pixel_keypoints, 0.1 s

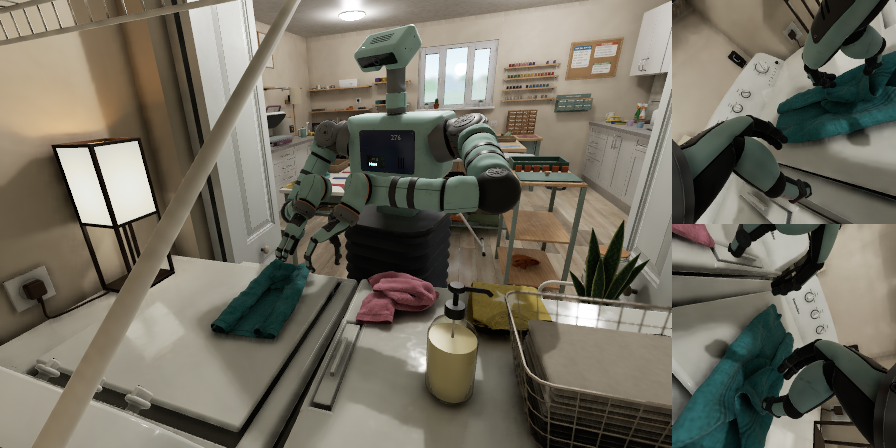R -132 83 893, -32 88 34, -32 24 -92, 36, tips 13 15 104, 17 63 105, 4 63 105. L -28 97 793, 0 96 27, 87 -14 47, 58, tips 13 -4 104, 18 -74 105, 4 -75 106. Base. Camera 470, -6 -93 -35

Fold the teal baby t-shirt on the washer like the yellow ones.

R464484498457537503446549494t500500500i500500500m500500500 L487487500500553498474563502t500500500i500500500m499500499 B500500500
